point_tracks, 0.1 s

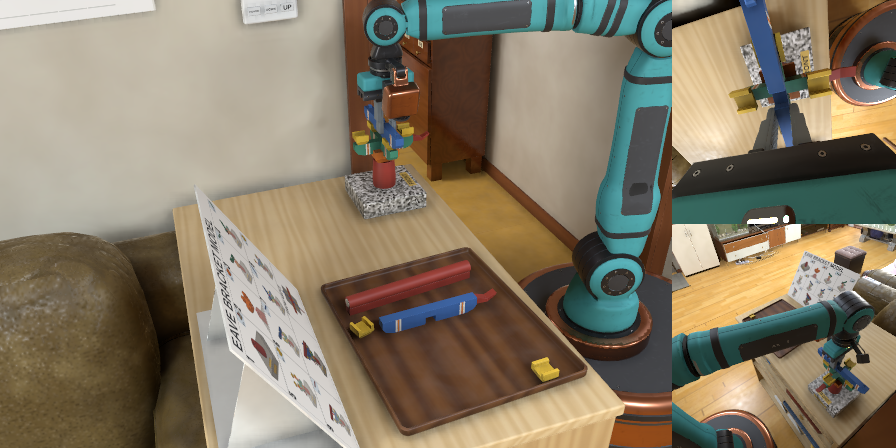R 109 -212 1418, 6 85 52, 96 -19 20, 17. Camera 764, -6 -85 -53
0: (384.3, 71.4, 1.355)
1: (377.1, 126.6, 1.414)
2: (393.5, 123.8, 1.422)

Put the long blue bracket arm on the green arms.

0: (384.3, 71.5, 1.355)
1: (378.9, 126.3, 1.415)
2: (391.7, 124.2, 1.421)
